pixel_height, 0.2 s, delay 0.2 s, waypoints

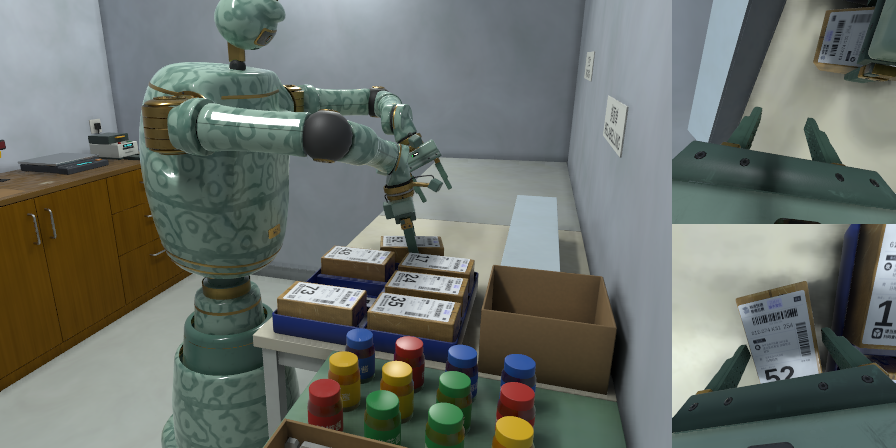R 172 414 1159, 24 97 -2, -10 1 -100, 100. L 247 319 1289, 45 85 -26, -87 49 10, 60. Base. Camera 475, -1 30 95, 100 2 0

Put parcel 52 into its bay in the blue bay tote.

R411245057500500500500 L435191155499500499500 B500500500
